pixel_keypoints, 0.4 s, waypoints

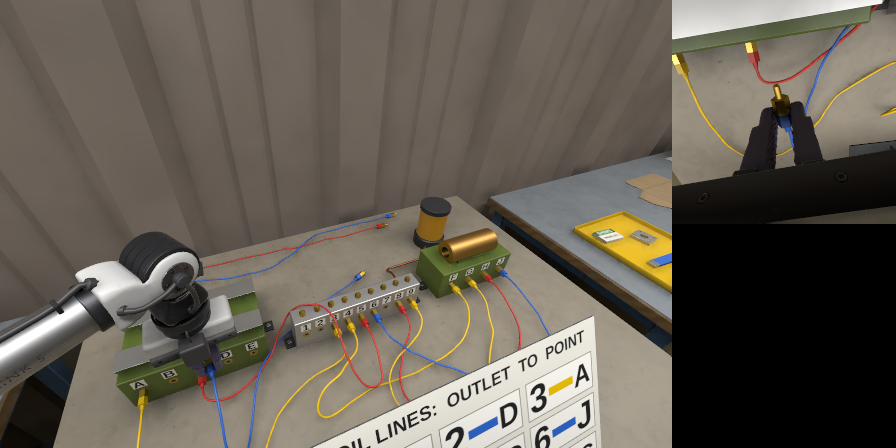R -205 226 491, 0 79 61, 90 -27 36, 15. Base. Camera 629, 0 -79 -61

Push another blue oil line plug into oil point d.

R378667657388725643399719629
